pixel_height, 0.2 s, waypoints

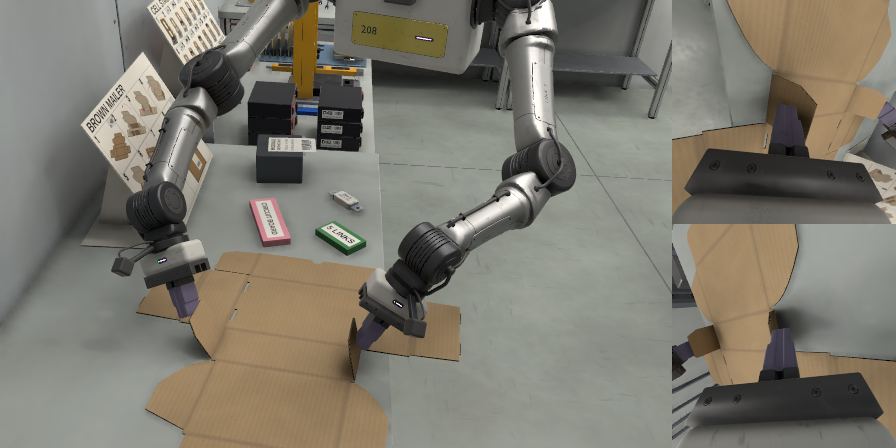R -208 701 833, 34 78 -52, -85 49 18, 0. L 81 706 785, -51 84 -18, -86 -50 14, 0. Base. Camera 762, 3 53 85, 100 -5 0

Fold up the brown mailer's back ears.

R198306067498497499501 L358335056500500500501 B500500500
